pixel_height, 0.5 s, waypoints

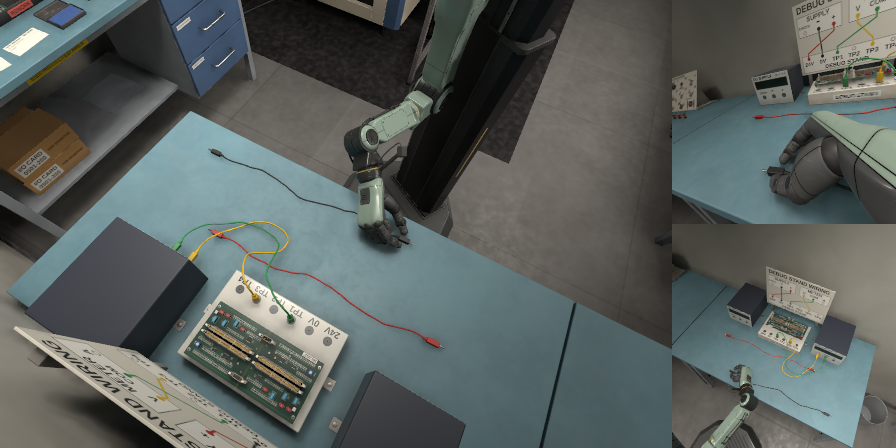R 198 799 356, 66 65 -38, -46 -6 -89, 9, tips 21 36 148, 21 77 150, 8 52 90, -13 48 80. Base. Camera 816, 4 90 44, 100 -4 0

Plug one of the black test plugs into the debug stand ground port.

R399237007500501500494t498504500i500494500m500500500r500500500 B500500500
